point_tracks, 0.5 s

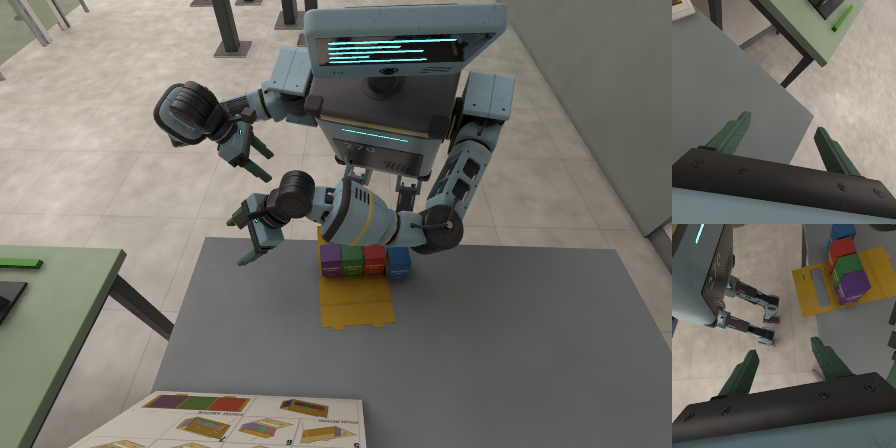R -170 -144 816, 57 46 67, 7 79 -60, 73. L -222 40 752, -69 46 55, -34 -89 31, 88. Base. Camera 747, -2 -61 -79
0: (227.2, 132.7, 0.735)
1: (267.0, 151.8, 0.844)
2: (264.8, 177.8, 0.788)
10: (268.1, 215.3, 0.686)
11: (231.3, 219.3, 0.769)
12: (243.3, 262.6, 0.735)
base: (0.000, 0.000, 0.000)

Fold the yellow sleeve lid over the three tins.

0: (227.7, 132.6, 0.735)
1: (267.3, 151.8, 0.844)
2: (265.1, 177.8, 0.788)
10: (268.5, 215.4, 0.686)
11: (231.7, 219.4, 0.769)
12: (243.8, 262.7, 0.735)
base: (-0.023, 0.054, 0.002)
